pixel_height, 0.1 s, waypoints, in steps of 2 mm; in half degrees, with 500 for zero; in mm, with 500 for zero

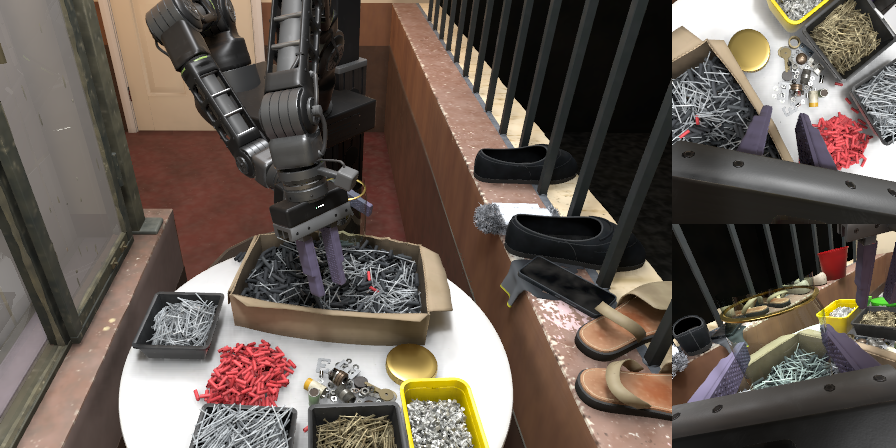R 26 529 799, 72 12 -68, -68 0 -73, 89. L -10 530 623, 20 95 -22, -76 1 -65, 31. Camera 1397, 0 56 83, 100 -1 0

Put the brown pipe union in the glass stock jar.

R348218434500500501490 L324328401499481501500
